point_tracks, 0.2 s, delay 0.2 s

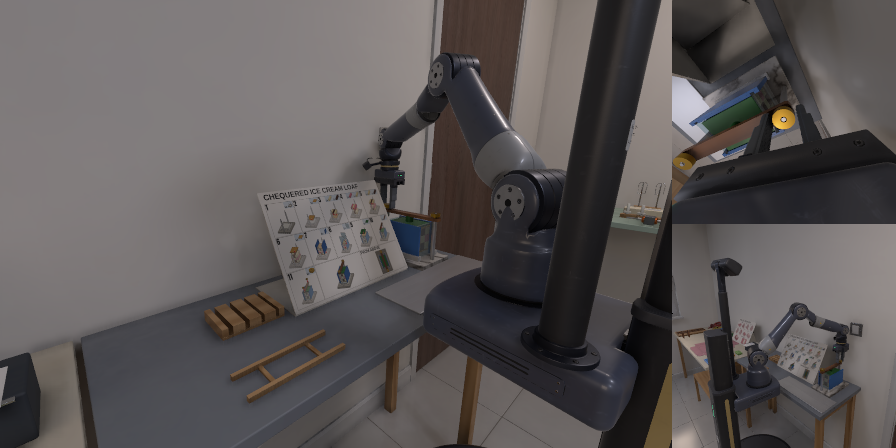R 185 -71 1125, 0 97 25, -52 -21 83, 36. Base. Camera 385, 0 -97 -25
0: (388.4, 169.0, 1.095)
1: (392.2, 204.3, 1.102)
2: (381.9, 201.8, 1.148)
base: (0.000, 0.000, 0.000)

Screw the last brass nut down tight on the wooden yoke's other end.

0: (388.3, 168.8, 1.095)
1: (393.2, 203.3, 1.118)
2: (380.9, 202.6, 1.131)
